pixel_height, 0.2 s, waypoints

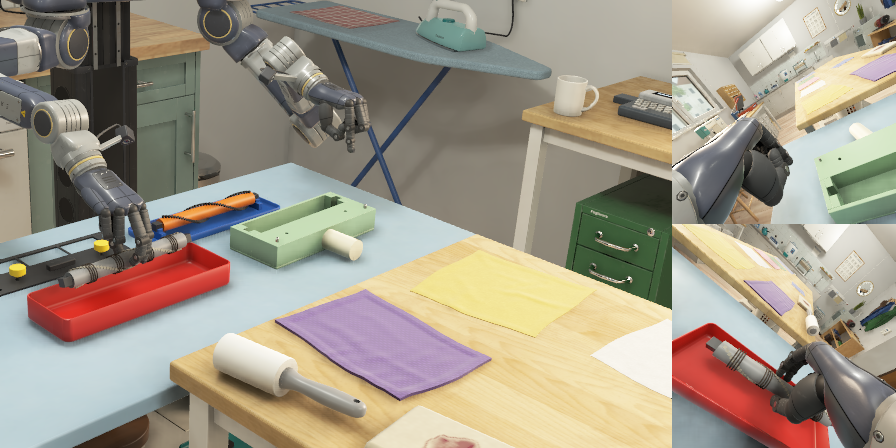R -272 688 1478, 14 98 -15, 74 -21 -63, 27, tips 15 24 124, 24 66 126, 7 66 125, -10 43 56, -22 41 51. L 72 627 1898, 31 87 -37, -73 47 49, 0, tips 21 -44 80, 18 -48 125, 6 -43 74, -10 -40 66, -23 -38 60. Base. Camera 768, 3 38 92, 100 -7 0

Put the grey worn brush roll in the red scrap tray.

R129265060500500501485t501522493i499489497m499490497r500499500l500500500 L350145141500500500501t500500501i500500500m500500501r500500500l500500500 B500500500
